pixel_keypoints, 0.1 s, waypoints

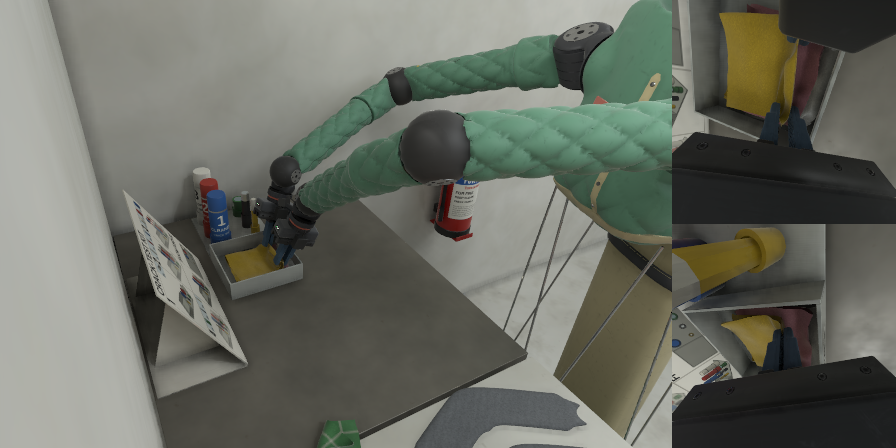R -195 51 1354, -27 94 22, 81 10 58, 2. L -148 97 1287, -43 77 47, 81 11 58, 13. Base. Camera 838, 3 -84 -55

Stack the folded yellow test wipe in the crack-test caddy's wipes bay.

R441466500426525497436526503 L462501500451552501438550498 B500500500
